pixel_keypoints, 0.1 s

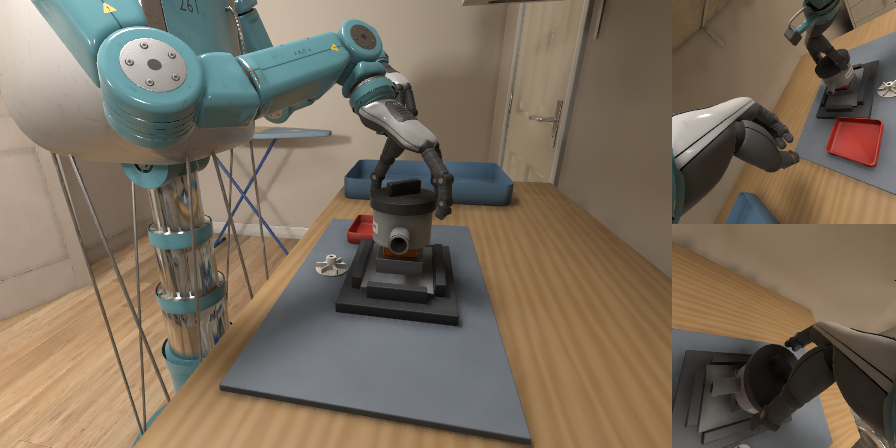R 104 -37 530, 2 93 36, 63 27 -73, 96, tips 15 -18 120, 21 108 123, 4 112 122. L 120 -198 765, 9 96 27, -62 -15 77, 15, tips 15 -32 125, 21 -61 125, 4 -61 125. Base. Camera 298, -2 -94 -35

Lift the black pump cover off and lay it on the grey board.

R575331500543448497603473504t500511505i500487502m500488503 L553266500551358497561357503t500500500i500500500m500500500 B500500500
